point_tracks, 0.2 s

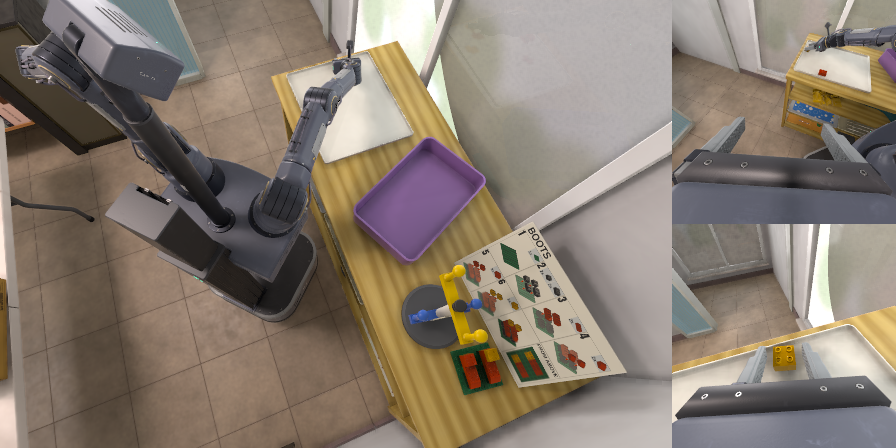R 30 -695 1465, -14 -60 79, 99 -13 8, 50. L -642 -469 1059, 60 -24 77, 63 73 -26, 110. Base. Camera 1156, 2 -35 -94
0: (346.7, 66.5, 1.371)
1: (333.8, 60.5, 1.463)
2: (350.1, 59.0, 1.468)
10: (80.8, 66.5, 0.967)
11: (136.3, 83.8, 1.042)
12: (116.3, 57.9, 1.076)
base: (0.000, 0.000, 0.000)

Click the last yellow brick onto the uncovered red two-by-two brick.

0: (346.5, 67.7, 1.377)
1: (333.8, 61.6, 1.469)
2: (350.0, 60.1, 1.474)
10: (80.8, 66.5, 0.967)
11: (136.3, 83.8, 1.042)
12: (116.3, 58.0, 1.076)
